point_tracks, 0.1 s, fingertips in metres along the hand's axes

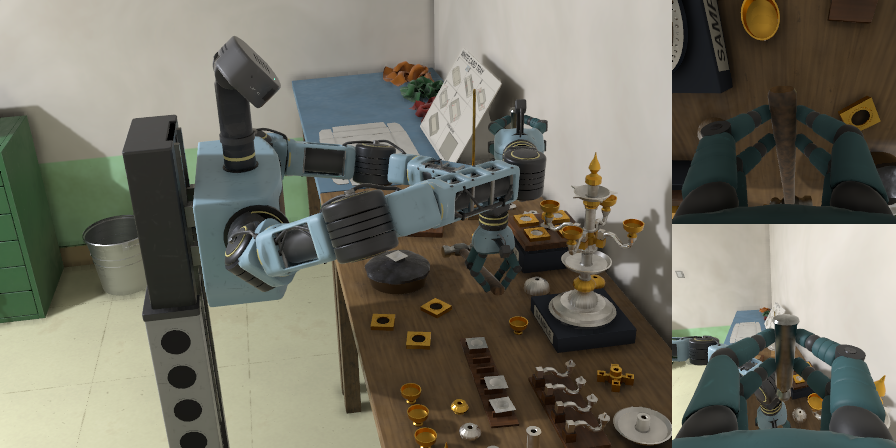R 328 -172 1481, 14 -42 90, 99 -1 -16, 14, tips 19 -14 131, 19 17 130, -19 16 130, -19 -15 130. L 334 122 1729, 7 90 44, -99 11 -8, 19, tips 18 17 130, 19 -18 130, -19 -15 131, -19 19 130. Base. Camera 967, -6 -89 -45
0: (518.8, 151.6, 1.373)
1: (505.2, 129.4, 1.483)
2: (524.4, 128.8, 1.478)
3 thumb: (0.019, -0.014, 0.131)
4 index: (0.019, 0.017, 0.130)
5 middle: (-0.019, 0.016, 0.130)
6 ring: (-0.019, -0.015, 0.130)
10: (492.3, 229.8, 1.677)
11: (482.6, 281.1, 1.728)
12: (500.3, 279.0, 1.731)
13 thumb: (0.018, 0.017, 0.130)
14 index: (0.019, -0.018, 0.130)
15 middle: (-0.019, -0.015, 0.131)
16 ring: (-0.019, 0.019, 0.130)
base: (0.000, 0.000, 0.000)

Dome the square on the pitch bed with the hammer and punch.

0: (518.5, 151.5, 1.373)
1: (508.9, 129.1, 1.482)
2: (520.1, 128.7, 1.478)
3 thumb: (0.019, 0.014, 0.116)
4 index: (0.018, -0.025, 0.101)
5 middle: (-0.018, -0.028, 0.097)
6 ring: (-0.020, 0.028, 0.097)
10: (492.0, 231.8, 1.675)
11: (485.8, 282.2, 1.729)
12: (496.6, 280.8, 1.731)
13 thumb: (0.018, -0.013, 0.114)
14 index: (0.019, 0.029, 0.092)
15 middle: (-0.019, 0.028, 0.095)
16 ring: (-0.019, -0.030, 0.088)
